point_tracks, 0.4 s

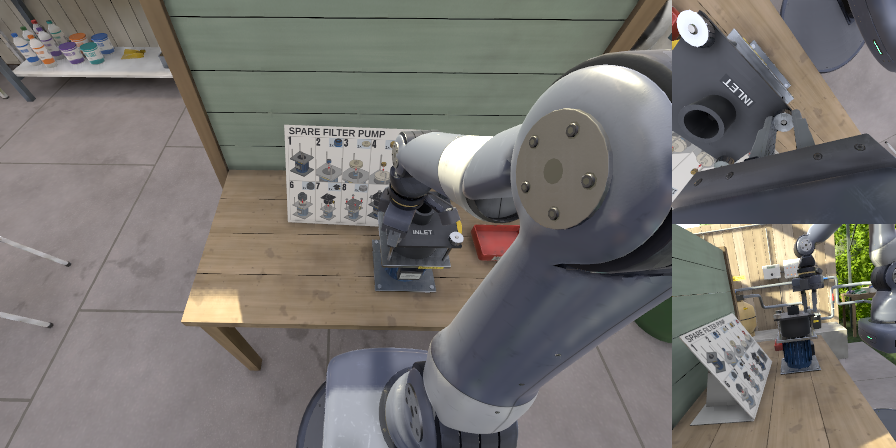R 127 23 654, -1 59 81, -42 73 -54, 25. Base. Camera 799, 0 -59 -81
0: (405.1, 196.9, 0.557)
1: (397.6, 226.2, 0.666)
2: (391.0, 241.9, 0.642)
base: (0.000, 0.000, 0.000)

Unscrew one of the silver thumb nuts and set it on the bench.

0: (405.0, 197.0, 0.558)
1: (391.3, 230.6, 0.659)
2: (397.0, 237.3, 0.649)
